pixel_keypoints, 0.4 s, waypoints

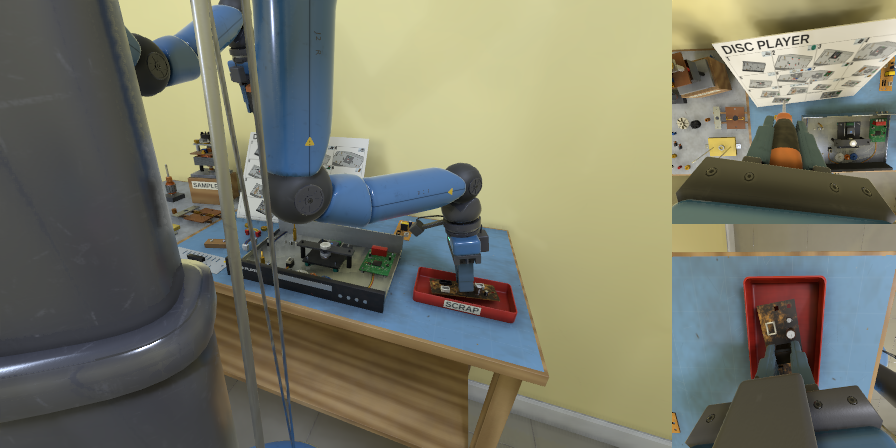R 277 124 661, 20 90 39, -17 42 -89, 21. L -224 -327 867, 7 78 62, 84 29 -46, 29. Base. Camera 436, 1 -90 -43

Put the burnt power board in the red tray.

R624513503625579499627593508 L410256500423327508418326492 B500500500
